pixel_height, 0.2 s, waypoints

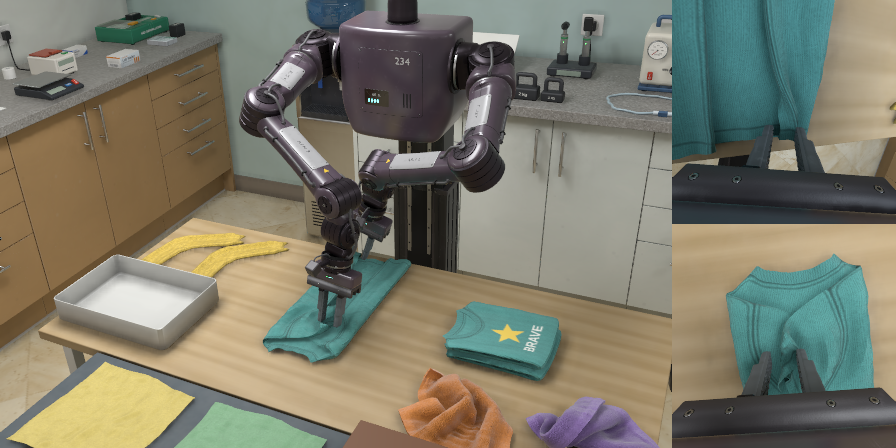R -63 949 1324, -16 97 -16, -86 -6 51, 30. L 10 956 1619, -26 96 14, -85 -29 45, 26. Base. Camera 985, -2 47 88, 100 5 0

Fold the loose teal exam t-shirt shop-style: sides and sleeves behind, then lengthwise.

R332317037498498495500 L360251030497500493500 B500500500
